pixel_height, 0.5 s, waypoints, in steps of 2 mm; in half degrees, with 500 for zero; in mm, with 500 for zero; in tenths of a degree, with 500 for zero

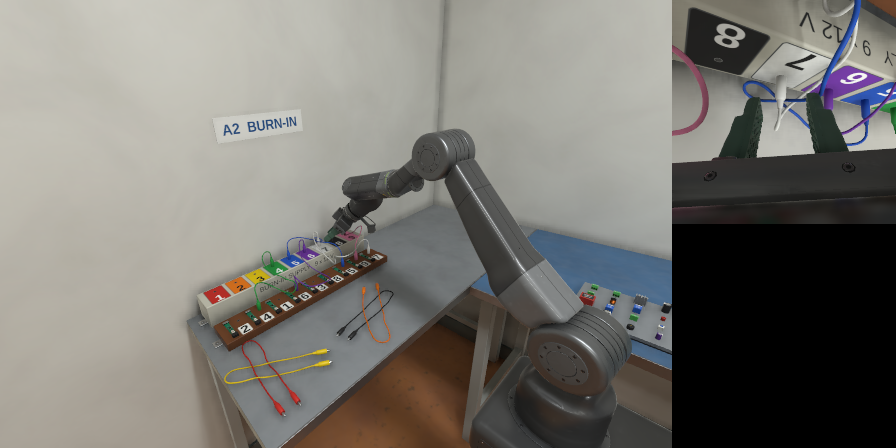R -57 477 1024, -65 71 27, -28 10 -95, 37. Base. Camera 1406, -3 39 92, 100 7 0

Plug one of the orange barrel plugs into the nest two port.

R339242461545466454500 B500500500
